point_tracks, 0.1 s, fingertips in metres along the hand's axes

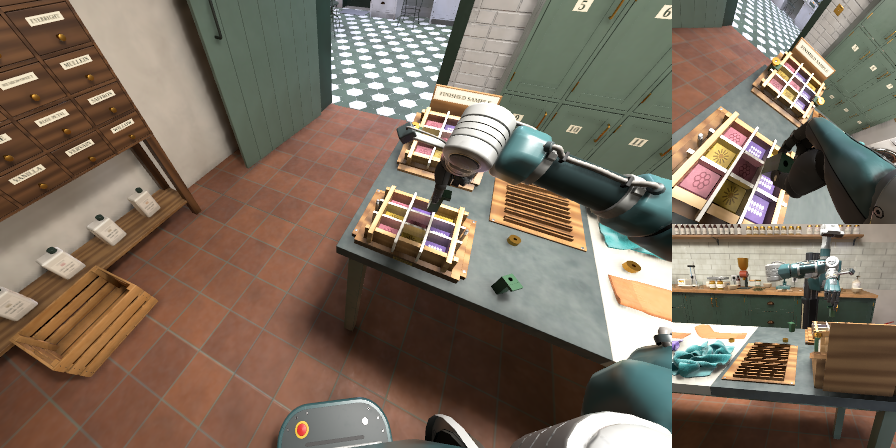R 230 -73 559, 0 63 77, 44 -70 57, 12, tips 15 26 124, 18 63 126, 7 44 68, -10 40 61, -20 36 58. Base. Camera 558, 0 -63 -78
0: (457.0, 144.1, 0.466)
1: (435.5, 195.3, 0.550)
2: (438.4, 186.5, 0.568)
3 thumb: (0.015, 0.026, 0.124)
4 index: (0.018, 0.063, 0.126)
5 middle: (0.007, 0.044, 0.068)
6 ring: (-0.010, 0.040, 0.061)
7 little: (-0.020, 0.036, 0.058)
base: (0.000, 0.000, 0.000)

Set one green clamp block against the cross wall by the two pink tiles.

0: (426.7, 138.2, 0.483)
1: (411.0, 187.0, 0.571)
2: (413.3, 181.8, 0.582)
3 thumb: (0.018, 0.051, 0.116)
4 index: (0.019, 0.040, 0.116)
7 little: (-0.019, 0.037, 0.058)
